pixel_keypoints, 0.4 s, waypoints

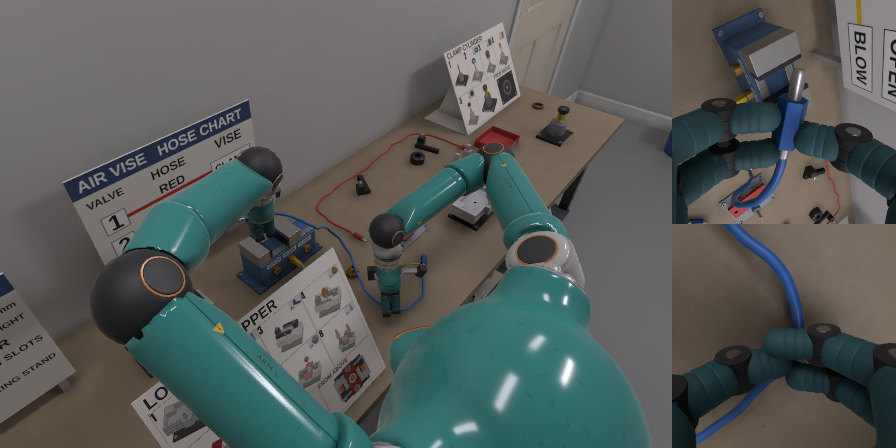R 126 196 1069, 10 78 62, 1 62 -79, 0, tips 0 -4 130, 12 -2 129, -12 8 132. L -161 -12 912, -19 30 94, -38 -90 21, 6, tips 0 14 130, 12 -10 131, -12 -9 131. Base. Camera 884, -1 -74 -67

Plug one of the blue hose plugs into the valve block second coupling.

R551569500552617503553631497t500510493i500496497m500489494 L421458500417483499420496500t500479484i500518490m500516489 B500500500
